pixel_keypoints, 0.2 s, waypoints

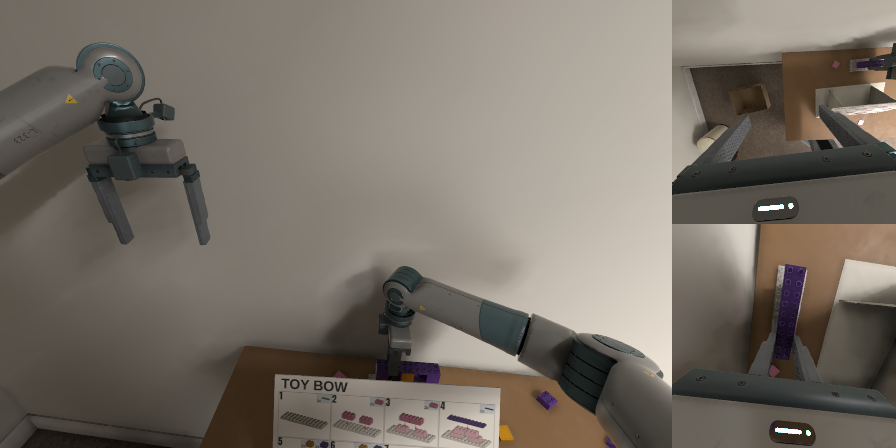R 145 359 786, 0 87 50, -8 50 -86, 31. L -303 21 540, 0 87 50, 100 1 -1, 128. Base. Camera 1568, 0 -86 -50

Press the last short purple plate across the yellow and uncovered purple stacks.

R560659500554690509556725490 L308420500 B500500500
